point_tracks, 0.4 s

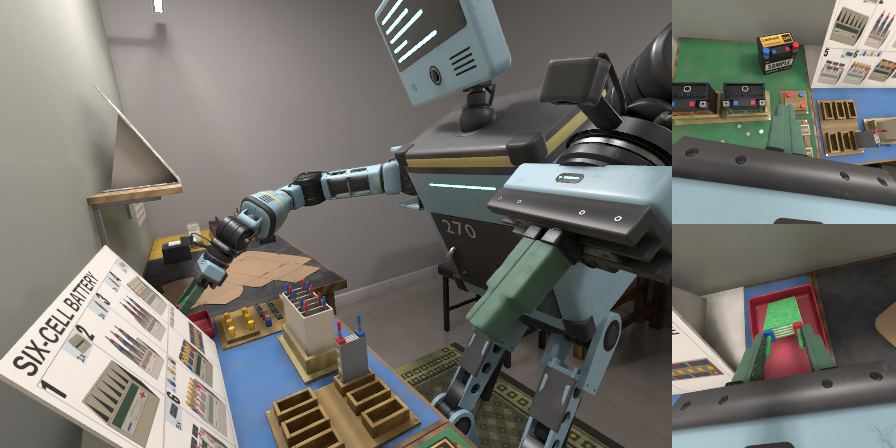R -369 195 786, -54 82 -17, -48 -14 87, 44. L 109 66 227, -63 78 2, -21 -20 96, 0. Base. Camera 408, -10 -97 -22
0: (213.0, 261.6, 0.805)
1: (184.3, 308.1, 0.758)
2: (182.3, 298.7, 0.813)
10: (599.6, 183.9, 0.225)
11: (480.9, 310.7, 0.237)
12: (499.9, 324.2, 0.218)
base: (0.000, 0.000, 0.000)

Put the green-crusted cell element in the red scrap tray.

0: (219.7, 272.5, 0.818)
1: (194.9, 320.0, 0.775)
2: (192.4, 310.4, 0.828)
10: (599.1, 183.9, 0.225)
11: (480.3, 310.5, 0.237)
12: (499.7, 324.3, 0.218)
